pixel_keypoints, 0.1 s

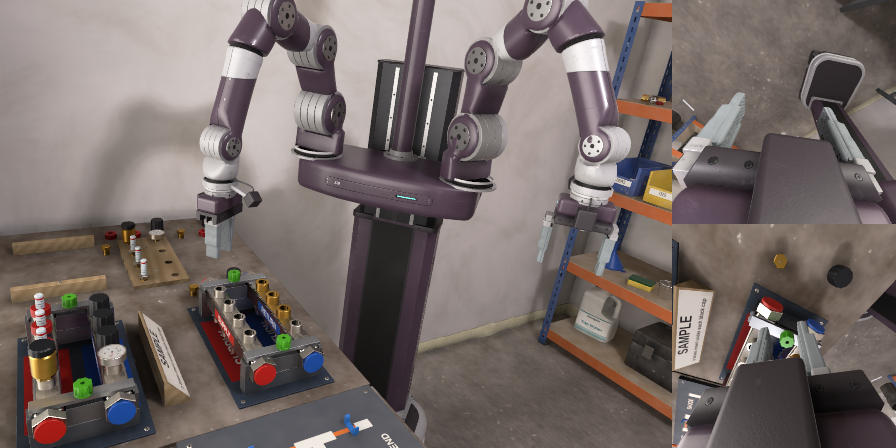R -245 51 1076, -10 93 36, 38 -30 88, 34. L 444 70 972, -10 93 36, -93 -22 29, 94. Base. Camera 600, 10 -93 -36

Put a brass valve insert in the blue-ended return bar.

R366460523360547519372531525 L748465500699543500762564500 B500500500
